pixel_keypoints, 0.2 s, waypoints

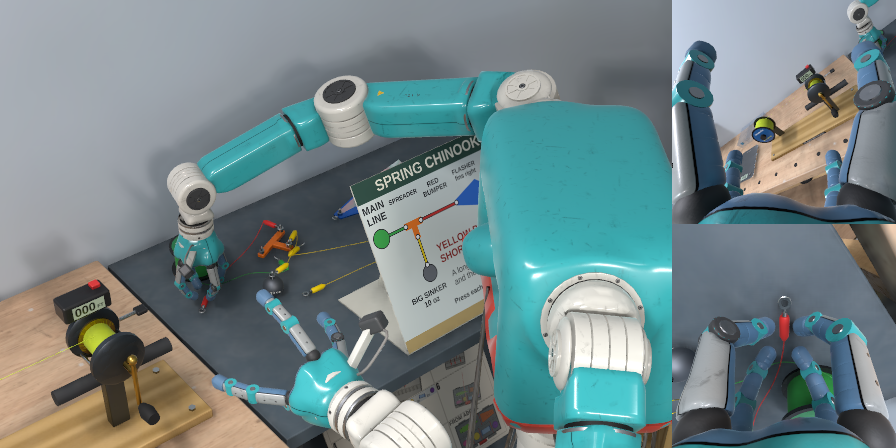R -234 115 1984, 3 82 58, -61 -44 65, 26, tips 0 -20 123, 20 0 123, 0 20 123, -20 0 123. L -68 141 1246, -64 -37 68, 76 -42 49, 126, tips 0 73 123, 73 0 123, 0 -73 123, -73 0 123. Base. Camera 1258, -3 -82 -57

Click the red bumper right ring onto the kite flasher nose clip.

R362523504375613504362594503t500500500i500500500m500500500r500500500 B500500500
